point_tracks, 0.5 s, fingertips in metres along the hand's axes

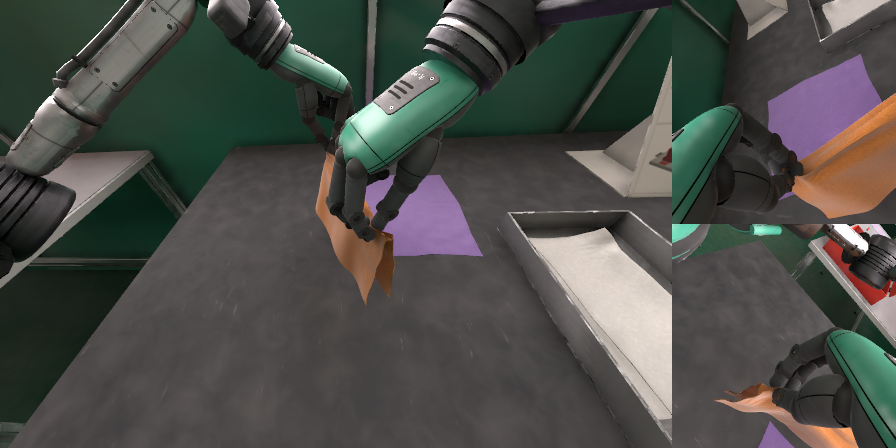R 47 -3 237, 7 70 71, -97 21 -12, 0, tips 15 50 123, 24 62 125, 6 62 123, -10 43 56, -22 42 51. L -11 -132 369, 7 70 72, -97 21 -11, 0, tips 12 -45 122, 24 -48 125, 6 -58 123, -10 -43 56, -22 -42 51. Base. Head 12 28. Camera 338, -6 -69 -72
0: (392.4, 95.4, 0.151)
1: (387.9, 218.6, 0.238)
2: (370.1, 222.7, 0.236)
3 thumb: (0.015, 0.050, 0.123)
4 index: (0.024, 0.062, 0.125)
5 middle: (0.006, 0.062, 0.123)
6 ring: (-0.010, 0.043, 0.056)
7 little: (-0.022, 0.042, 0.051)
10: (319.7, 52.9, 0.283)
11: (322.2, 144.1, 0.368)
12: (334.0, 142.1, 0.370)
13 thumb: (0.012, -0.045, 0.122)
14 index: (0.024, -0.048, 0.125)
15 middle: (0.006, -0.058, 0.123)
16 ring: (-0.010, -0.043, 0.056)
17 little: (-0.022, -0.042, 0.051)
base: (0.000, 0.000, 0.000)
head: (0.210, 0.488)

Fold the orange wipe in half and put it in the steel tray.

0: (395.2, 95.2, 0.150)
1: (389.4, 219.0, 0.237)
2: (371.5, 223.0, 0.235)
3 thumb: (0.018, 0.066, 0.116)
4 index: (0.023, 0.053, 0.122)
5 middle: (0.006, 0.057, 0.121)
6 ring: (-0.010, 0.042, 0.056)
7 little: (-0.022, 0.041, 0.051)
10: (320.9, 52.4, 0.282)
11: (322.9, 144.0, 0.367)
12: (334.7, 142.0, 0.369)
13 thumb: (0.017, -0.060, 0.115)
14 index: (0.020, -0.037, 0.120)
15 middle: (0.005, -0.054, 0.121)
16 ring: (-0.011, -0.042, 0.056)
17 little: (-0.021, -0.042, 0.051)
base: (0.001, -0.026, -0.233)
